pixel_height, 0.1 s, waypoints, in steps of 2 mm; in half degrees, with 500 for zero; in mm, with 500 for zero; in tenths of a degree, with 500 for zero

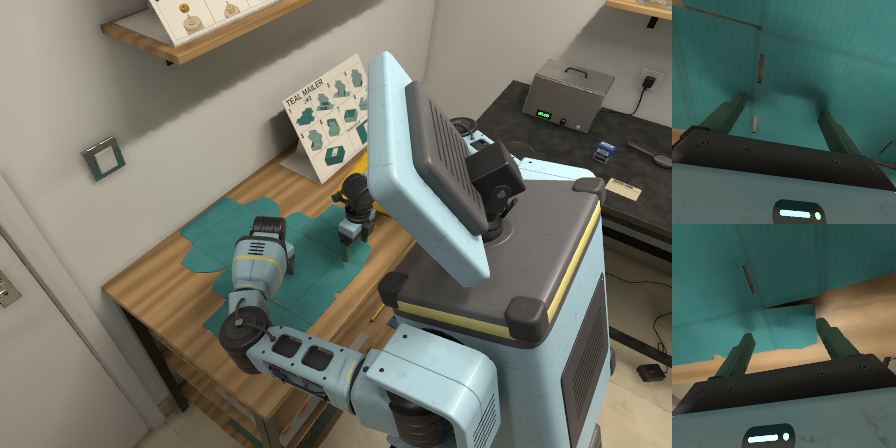R 62 966 850, -2 100 -4, 59 5 81, 86. L -152 987 738, 0 100 0, 60 0 80, 102. Base. Camera 1802, 1 72 70, 100 -1 0

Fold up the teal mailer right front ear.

R351245427491499506499 L276285402501500499501 B500500500
